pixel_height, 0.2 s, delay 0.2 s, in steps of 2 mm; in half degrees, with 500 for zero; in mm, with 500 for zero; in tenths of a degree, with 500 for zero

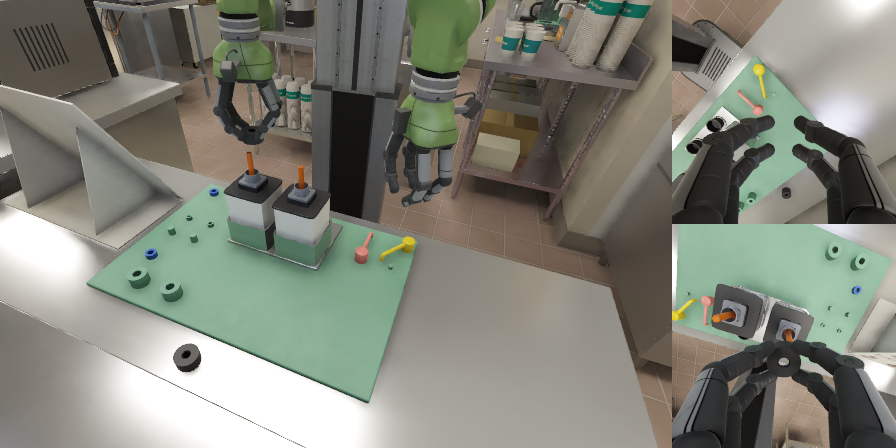R -142 270 580, -1 100 0, -100 -1 3, 17, tips 19 -17 145, 18 16 145, -18 16 145, -18 -16 145. L 131 300 448, 0 100 0, 39 0 -92, 21, tips 18 18 147, 18 -18 146, -18 -18 147, -18 18 147. Base. Camera 1353, 3 64 77, 100 -4 0

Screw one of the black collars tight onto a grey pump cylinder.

R291142539500483499485t499515494i501480492m501480492r501519492 L410189527500500500501i500500500m500500500r500500500 B500500500
